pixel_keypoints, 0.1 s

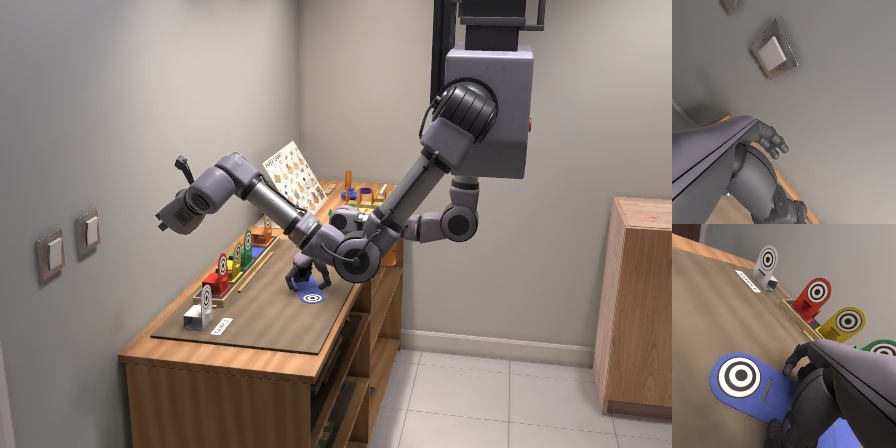R -77 181 2186, 0 95 31, -99 3 -10, 37, tips 16 11 112, 24 82 113, 5 44 74, -11 40 66, -27 38 59. L -346 -49 1759, -6 -23 97, 73 -68 -11, 65, tips 15 -7 124, 24 -87 125, 5 -88 125, -11 -40 66, -27 -38 60. Base. Camera 853, 0 -95 -31

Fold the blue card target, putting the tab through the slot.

R471536500479596500464597501t500514500i499485499m500500497r500500497l500500497 L337483500359445500330486500t500500500i500500500r500500500l500501499 B500500500
